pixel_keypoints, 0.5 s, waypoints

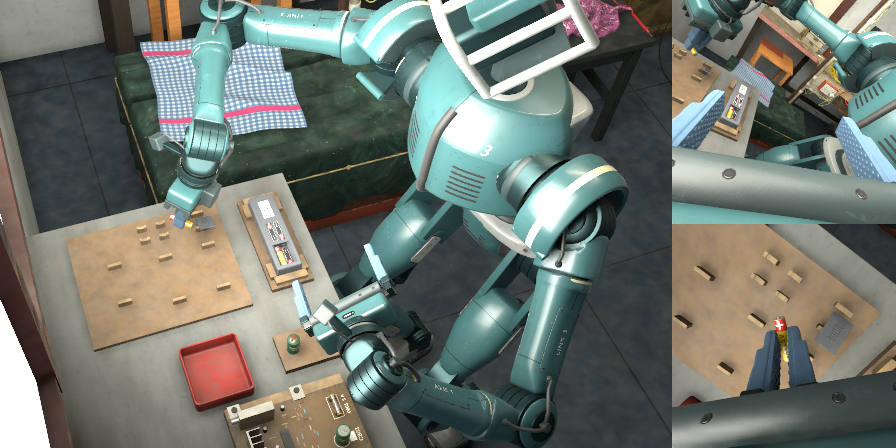R -271 -11 1586, -32 58 75, 34 -66 66, 9. L -2 71 1336, -27 -65 71, 88 -46 -9, 110. Base. Camera 1358, 7 -60 -80

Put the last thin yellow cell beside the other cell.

R393426498385504497380490493 L521658500 B499500500
